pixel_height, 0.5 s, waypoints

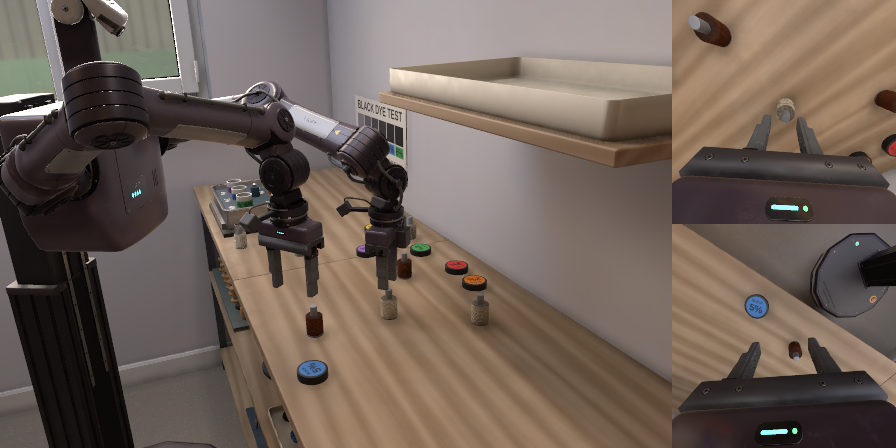R -98 441 931, 0 100 0, -82 0 57, 68. L 76 500 1060, -1 100 0, 43 0 90, 36. Base. Camera 587, -2 33 94, 100 6 0

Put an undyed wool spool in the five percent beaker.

R294283145 L388287067500500500500 B500500500
